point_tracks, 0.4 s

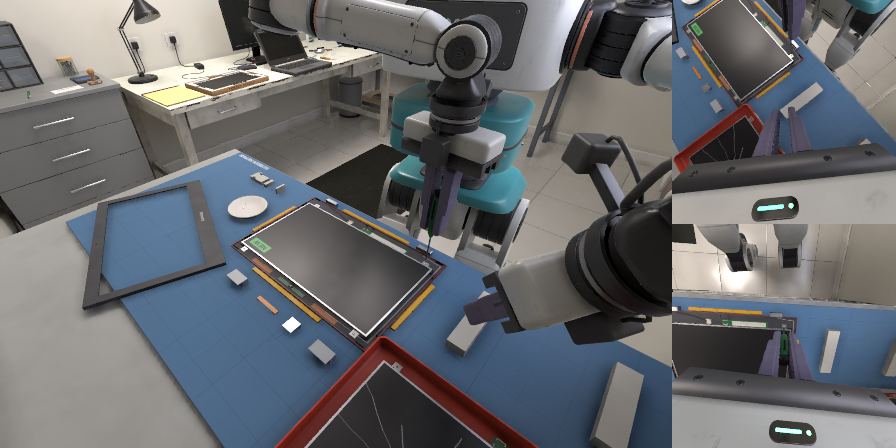R 159 -1 550, 2 79 61, 67 45 -60, 13. L 174 101 393, -12 40 91, 96 -19 21, 16. Base. Camera 443, -2 -79 -61
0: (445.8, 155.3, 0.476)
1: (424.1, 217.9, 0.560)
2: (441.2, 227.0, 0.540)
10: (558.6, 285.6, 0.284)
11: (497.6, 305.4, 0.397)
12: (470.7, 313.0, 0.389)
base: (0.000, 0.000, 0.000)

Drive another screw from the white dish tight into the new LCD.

0: (444.0, 155.1, 0.477)
1: (425.5, 222.6, 0.550)
2: (437.6, 221.9, 0.550)
10: (558.5, 286.3, 0.284)
11: (497.6, 305.9, 0.397)
12: (470.6, 313.5, 0.390)
